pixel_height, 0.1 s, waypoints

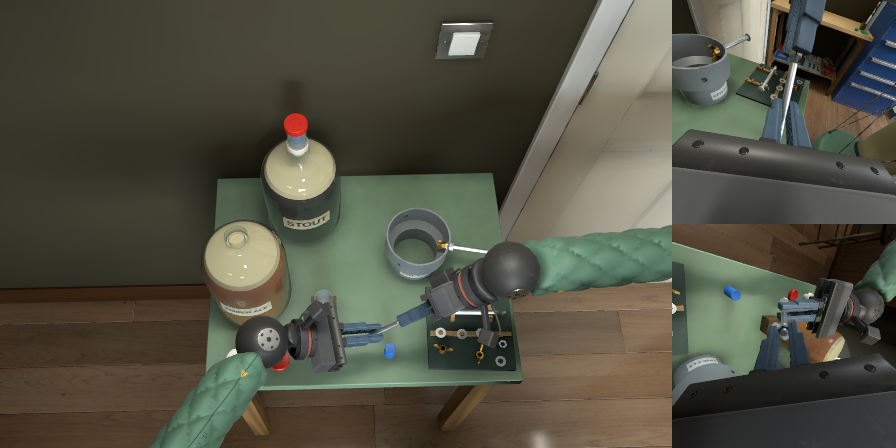R 123 1102 367, -69 71 -13, -59 -66 -46, 13. L 67 1156 355, 92 34 18, 19 0 -98, 8. Base. Camera 1297, 0 90 44, 100 0 0

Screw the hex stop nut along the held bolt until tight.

R408317195477524496487 L374332141500500500492 B500500500
